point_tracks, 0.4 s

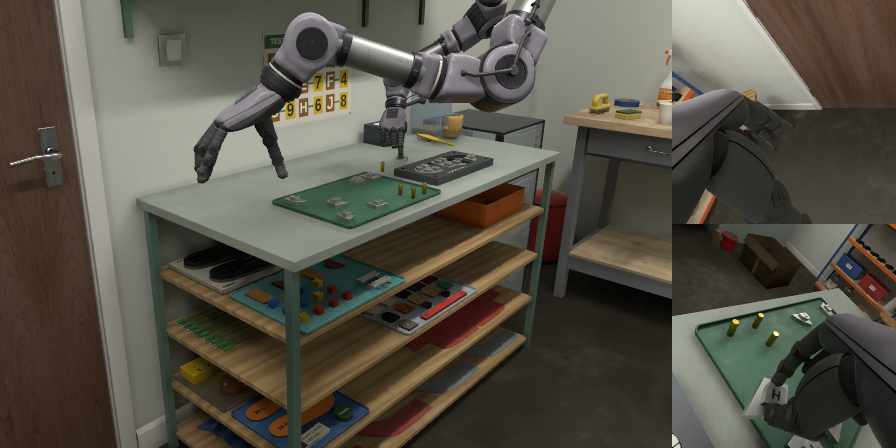R 192 -213 1850, 7 95 30, -25 31 -92, 8, tips 15 31 125, 22 63 126, 5 44 63, -12 43 56, -28 40 51. L -142 -81 944, -1 94 35, 100 -1 5, 96, tips 15 12 123, 26 -105 124, 5 -106 125, -16 -106 122, -40 -102 103. Base. Camera 1389, 1 -94 -35
0: (396.8, 112.7, 1.814)
1: (399.2, 151.6, 1.863)
2: (397.8, 153.5, 1.837)
3: (0.015, 0.031, 0.125)
4: (0.022, 0.063, 0.126)
5: (0.005, 0.044, 0.063)
6: (-0.012, 0.043, 0.056)
7: (-0.028, 0.040, 0.051)
10: (239.3, 91.8, 0.902)
11: (280.5, 170.2, 0.947)
12: (205.0, 170.6, 0.941)
13: (0.015, 0.012, 0.123)
14: (0.026, -0.105, 0.124)
15: (0.005, -0.106, 0.125)
16: (-0.016, -0.106, 0.122)
17: (-0.040, -0.102, 0.103)
base: (0.000, 0.000, 0.000)

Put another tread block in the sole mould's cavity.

0: (421.7, 109.9, 1.860)
1: (422.8, 147.5, 1.912)
2: (425.5, 148.8, 1.894)
3: (0.017, 0.042, 0.122)
4: (0.021, 0.053, 0.123)
5: (0.005, 0.045, 0.063)
7: (-0.027, 0.040, 0.051)
10: (239.2, 91.7, 0.902)
11: (280.4, 170.2, 0.947)
12: (204.8, 170.5, 0.941)
